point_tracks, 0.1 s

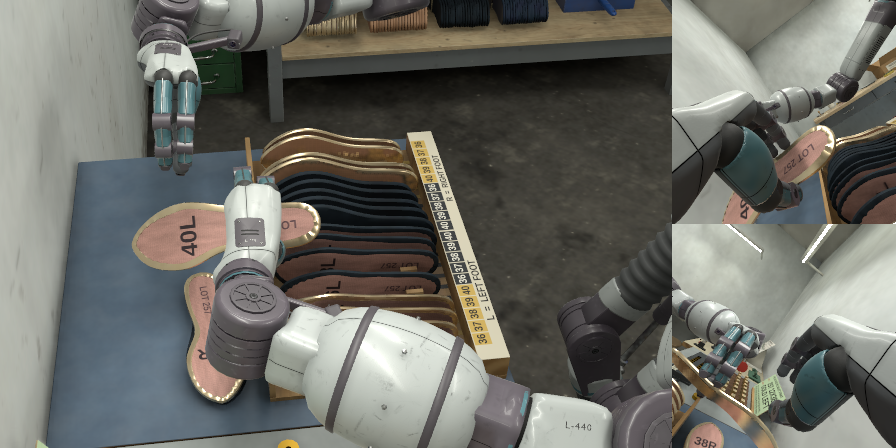R -202 -86 1242, 4 100 -7, 10 -7 -99, 36, tips 22 30 153, 30 86 155, 6 86 154. L -101 1 1247, -9 3 99, 6 100 -3, 51, tips 22 -20 153, 30 -92 155, 6 -90 154. Base. Camera 993, 1 -75 -66
0: (175.7, 64.3, 1.250)
1: (179.6, 159.2, 1.270)
2: (176.8, 153.1, 1.214)
3: (0.022, 0.030, 0.153)
4: (0.030, 0.086, 0.155)
5: (0.006, 0.086, 0.154)
10: (258.1, 220.5, 1.128)
11: (258.4, 251.2, 1.246)
12: (255.0, 196.7, 1.248)
13: (0.022, -0.020, 0.153)
14: (0.030, -0.092, 0.155)
15: (0.006, -0.090, 0.154)
base: (0.000, 0.000, 0.000)

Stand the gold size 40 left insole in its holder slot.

0: (178.3, 70.1, 1.270)
1: (184.6, 163.5, 1.288)
2: (176.0, 156.8, 1.231)
3: (0.022, 0.029, 0.154)
4: (0.030, 0.086, 0.154)
10: (258.1, 220.2, 1.128)
11: (258.1, 245.4, 1.246)
12: (255.4, 202.1, 1.248)
13: (0.024, -0.042, 0.150)
14: (0.030, -0.074, 0.151)
15: (0.006, -0.085, 0.153)
